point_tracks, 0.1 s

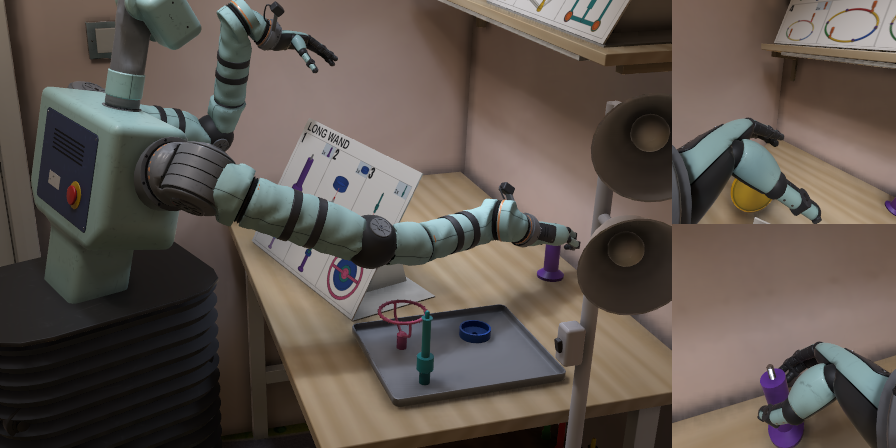R 439 33 1801, 25 23 94, 95 12 -28, 45, tips 13 9 105, 18 69 106, 4 64 105. L -26 -338 1890, 73 69 -3, -38 37 -85, 81, tips 13 10 103, 18 -89 104, 3 -89 105. Base. Camera 1555, 0 -92 -39
0: (552.4, 225.9, 1.688)
1: (537.3, 237.5, 1.810)
2: (570.2, 241.5, 1.792)
3: (0.013, 0.009, 0.105)
4: (0.018, 0.069, 0.106)
5: (0.004, 0.064, 0.105)
10: (281.3, 24.3, 1.894)
11: (312.9, 68.1, 1.848)
12: (331.7, 57.9, 1.933)
13: (0.013, 0.010, 0.103)
14: (0.018, -0.089, 0.104)
15: (0.003, -0.089, 0.105)
base: (0.000, 0.000, 0.000)

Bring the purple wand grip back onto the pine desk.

0: (552.5, 225.9, 1.688)
1: (539.3, 237.7, 1.809)
2: (568.2, 241.3, 1.793)
3: (0.013, 0.013, 0.105)
4: (0.018, 0.066, 0.106)
5: (0.004, 0.059, 0.105)
10: (281.2, 24.3, 1.894)
11: (312.9, 68.1, 1.848)
12: (331.7, 57.9, 1.933)
